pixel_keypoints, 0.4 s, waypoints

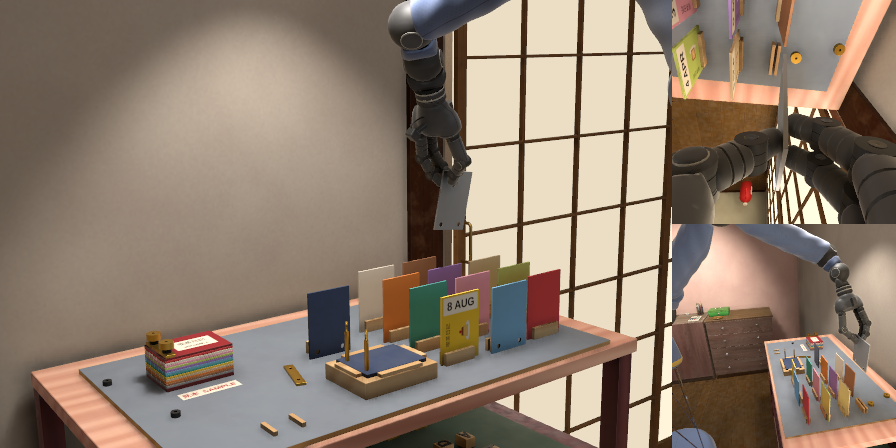R 235 -101 1708, 25 81 53, -66 -25 71, 0, tips 0 -11 176, 15 9 177, -15 9 178. Base. Camera 552, -2 -98 -20

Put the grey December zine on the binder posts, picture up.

R617377442605457450598450447t500521489i500484492m500483492 B500500500
